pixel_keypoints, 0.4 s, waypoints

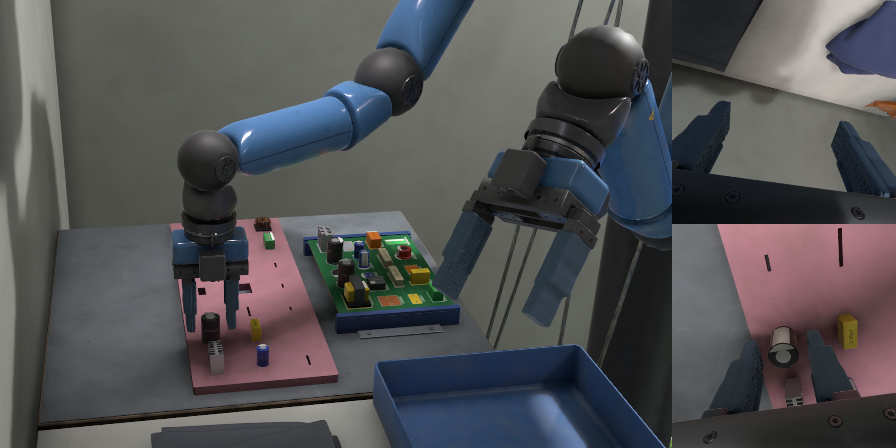R -166 125 1310, -4 91 41, 98 -5 20, 42. L 131 58 825, -46 87 -19, 61 15 -78, 94. Base. Camera 700, 3 -91 -41

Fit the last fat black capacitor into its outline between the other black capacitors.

R372516500359639502389636498 L714418500707624500608582500
